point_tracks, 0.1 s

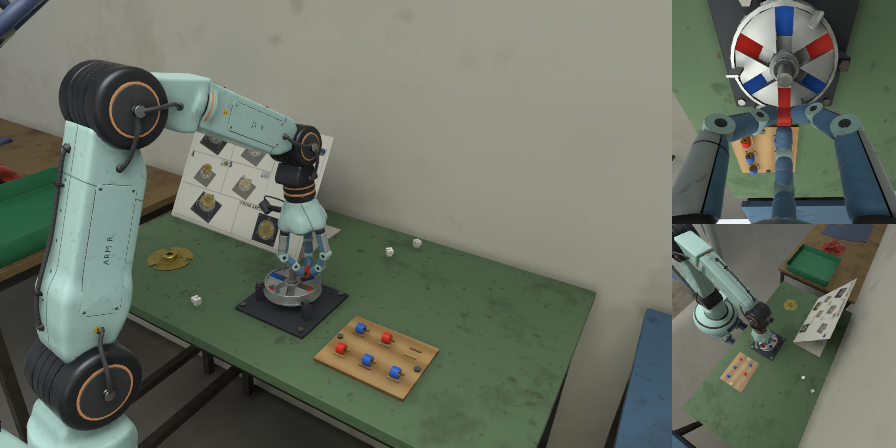R -55 85 1080, 7 90 42, 89 -25 39, 14, tips 0 -15 146, 14 8 147, -12 7 145. Base. Camera 1523, 2 -88 -47
0: (300.8, 210.6, 1.029)
1: (298.8, 268.9, 1.073)
2: (314.7, 264.0, 1.086)
3: (0.000, -0.015, 0.146)
4: (0.014, 0.008, 0.147)
5: (-0.012, 0.007, 0.145)
base: (0.000, 0.000, 0.000)

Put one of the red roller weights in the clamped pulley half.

0: (300.4, 213.2, 1.030)
1: (301.7, 270.0, 1.078)
2: (310.9, 267.2, 1.086)
3: (0.000, -0.013, 0.145)
4: (0.012, 0.005, 0.145)
